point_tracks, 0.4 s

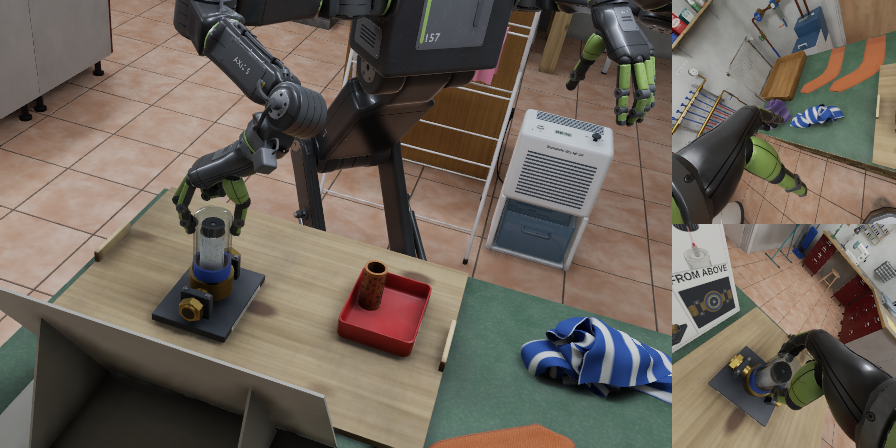R -180 2 1033, -11 83 55, -99 -16 4, 48, tips 11 15 124, 25 78 125, 7 79 125, -11 43 56, -22 42 51. L 400 -190 1077, -12 81 58, -42 -57 70, 96, tips 15 12 123, 21 -106 124, 4 -106 125, -13 -107 122, -28 -104 102. Base. Camera 777, 12 -81 -57
0: (213.7, 152.3, 0.967)
1: (235.0, 228.1, 1.031)
2: (189.7, 220.6, 1.034)
3: (0.011, 0.015, 0.124)
4: (0.025, 0.078, 0.125)
5: (0.007, 0.079, 0.125)
6: (-0.011, 0.043, 0.056)
7: (-0.022, 0.042, 0.051)
10: (625.0, 22.5, 1.008)
11: (571.6, 82.5, 1.118)
12: (623.7, 116.2, 1.037)
13: (0.015, 0.012, 0.123)
14: (0.021, -0.106, 0.124)
15: (0.004, -0.106, 0.125)
16: (-0.013, -0.107, 0.122)
17: (-0.028, -0.104, 0.102)
base: (0.000, 0.000, 0.000)

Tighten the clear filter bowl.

0: (213.1, 153.8, 0.969)
1: (227.5, 231.2, 1.028)
2: (197.7, 219.7, 1.044)
3: (0.022, 0.058, 0.110)
4: (0.021, 0.056, 0.120)
5: (0.005, 0.057, 0.119)
6: (-0.011, 0.043, 0.055)
10: (625.0, 22.4, 1.008)
11: (571.5, 82.4, 1.118)
12: (623.7, 116.2, 1.036)
